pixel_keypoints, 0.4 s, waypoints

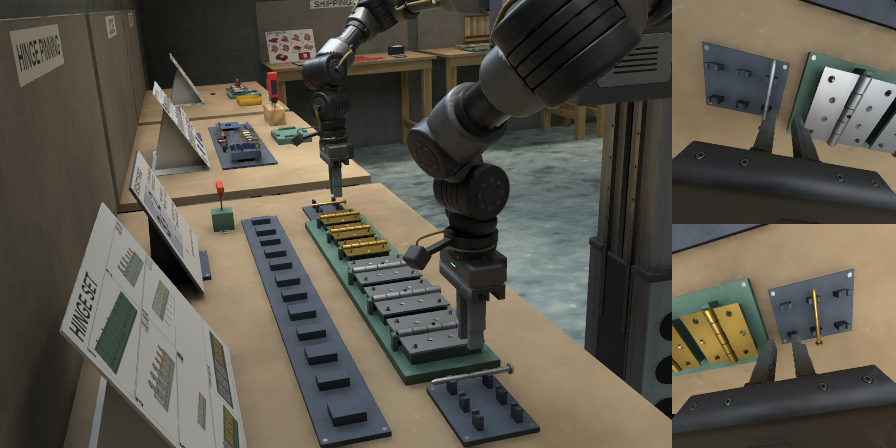R 1 -81 1693, 6 95 31, -23 -28 93, 22. L 184 151 949, 6 95 31, -23 -29 93, 22. Base. Camera 514, -6 -95 -31

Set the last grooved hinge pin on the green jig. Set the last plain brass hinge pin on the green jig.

R489378530493451530490445529 L637563473630678474643700473 B500500500
